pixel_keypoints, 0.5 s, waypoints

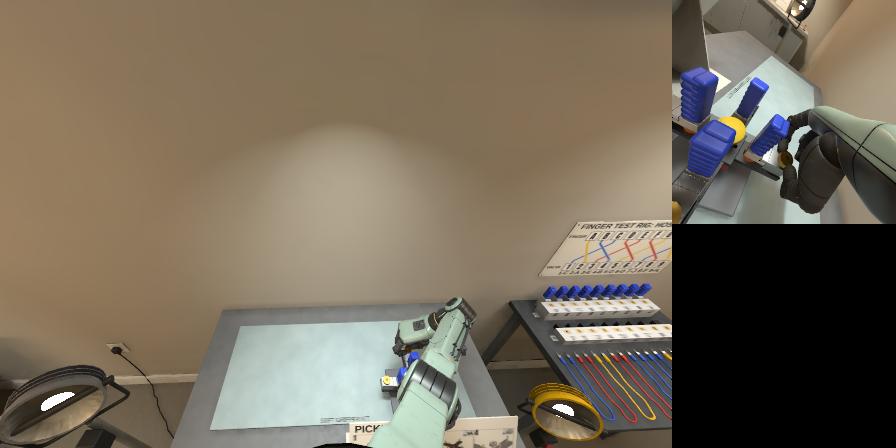R 262 462 887, -1 80 60, -100 -6 7, 2, tips 11 41 128, 34 71 131, 8 53 89, -13 50 79. Base. Camera 1010, 0 -80 -60

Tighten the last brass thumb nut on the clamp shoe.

R577661500572687501569686500t512499498i492500498m500500500r500500499 B500500500
